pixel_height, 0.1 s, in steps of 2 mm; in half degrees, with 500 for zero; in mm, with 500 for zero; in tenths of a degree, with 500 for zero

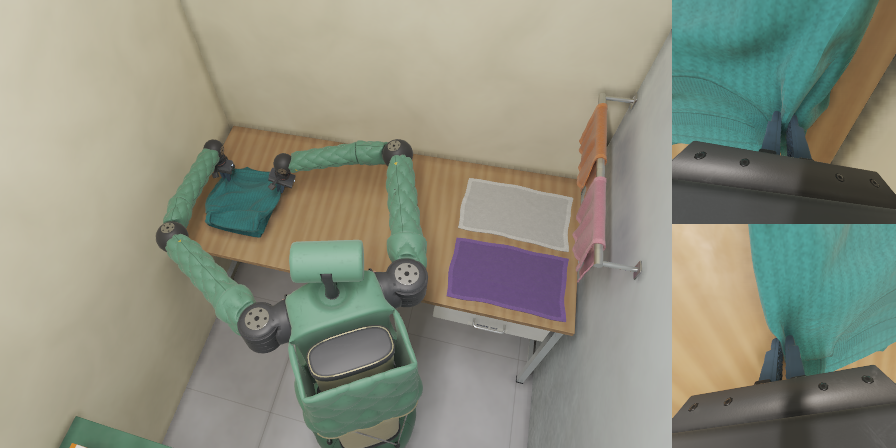R -431 1817 1361, -25 96 7, -92 -26 27, 6. L -692 1813 1442, 0 100 1, -96 0 28, 9. Base. Camera 2698, -8 84 54, 100 10 0

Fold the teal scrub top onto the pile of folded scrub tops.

R279188442499500499501 L226177444500500500495
